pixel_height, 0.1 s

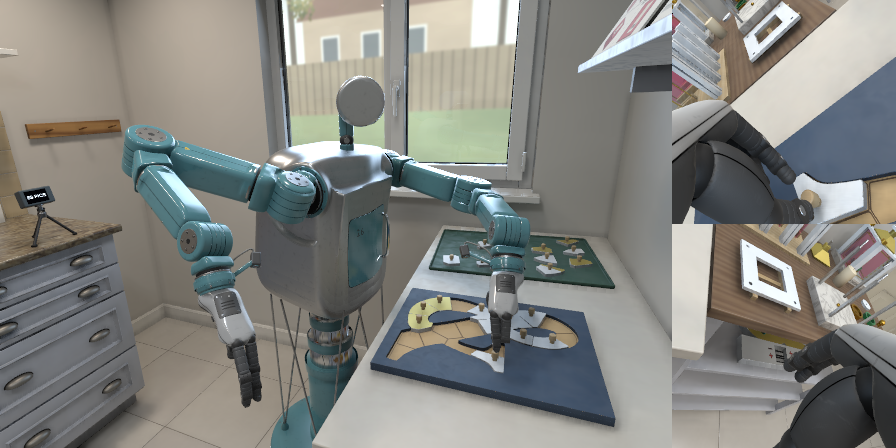R -171 405 545, -4 100 3, 49 5 -87, 96, tips 15 -12 123, 21 106 124, 4 106 125. L 300 460 690, 0 100 3, 30 -3 95, 9, tips 15 -30 125, 15 -64 126, 6 -44 74. Base. Camera 527, -1 28 96, 100 4 0

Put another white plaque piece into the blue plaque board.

R241371122 L495344057500500500499t500500500i500501500m500501499 B500500500
